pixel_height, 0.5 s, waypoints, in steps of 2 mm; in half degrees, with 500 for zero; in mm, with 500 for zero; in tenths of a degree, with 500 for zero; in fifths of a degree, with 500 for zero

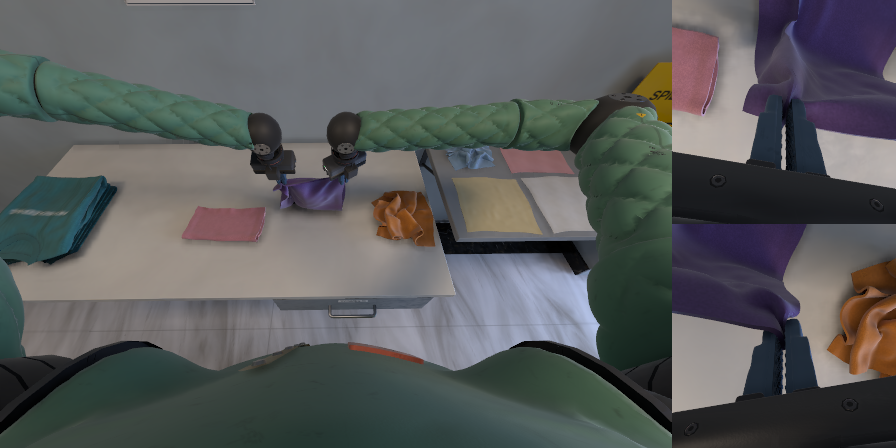R 23 544 522, 0 97 25, 87 -13 48, 5. L -166 546 522, 0 97 25, 100 0 -1, 6. Base. Head 0 56. Camera 1577, 0 84 55, 100 0 0

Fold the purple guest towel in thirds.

R342210479497500500502 L282211478496500500501 B500500500 E500500
